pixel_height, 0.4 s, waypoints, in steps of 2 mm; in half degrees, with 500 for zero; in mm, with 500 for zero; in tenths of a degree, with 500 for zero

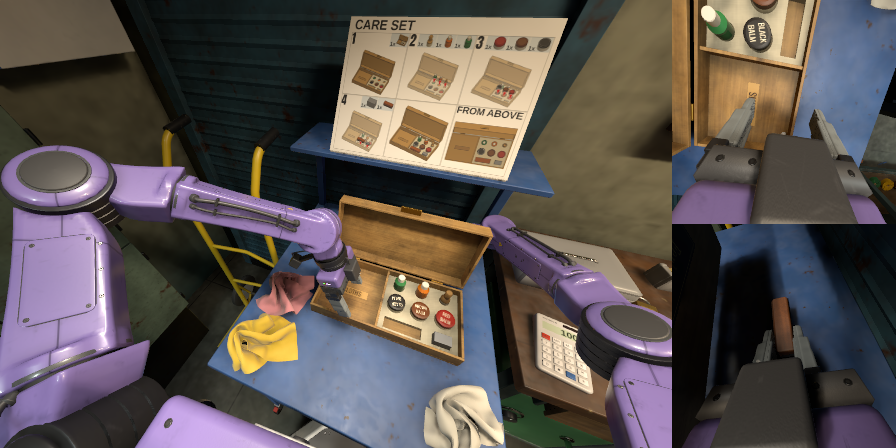R 277 558 495, -76 57 32, 39 0 92, 27. L 34 494 270, 32 94 -12, -36 0 -93, 80. Base. Camera 1412, 0 69 72, 100 0 0

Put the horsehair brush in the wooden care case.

R431241434500500500473 L349294459 B500500500
